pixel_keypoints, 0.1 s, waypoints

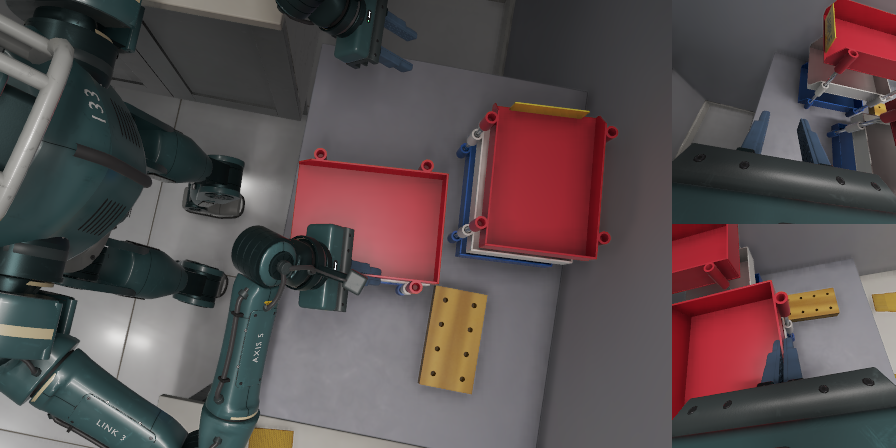R 50 75 892, 65 18 74, -11 98 -14, 2. L 105 -264 939, 72 20 67, -15 98 -13, 40. Base. Camera 1100, 0 -13 -99

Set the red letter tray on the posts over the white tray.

R479560501534567502533586503 L515191499566268500571213500 B499500500
